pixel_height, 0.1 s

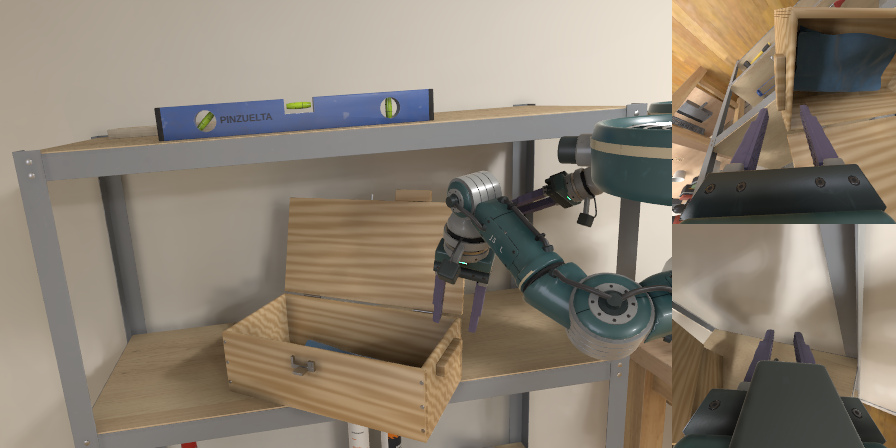R 398 274 1179, -70 40 59, 70 54 46, 29. L 168 354 771, -5 94 33, -90 -18 38, 46. Camera 510, -2 23 97, 100 7 0

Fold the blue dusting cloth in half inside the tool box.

R513208235 L466319154502491521497
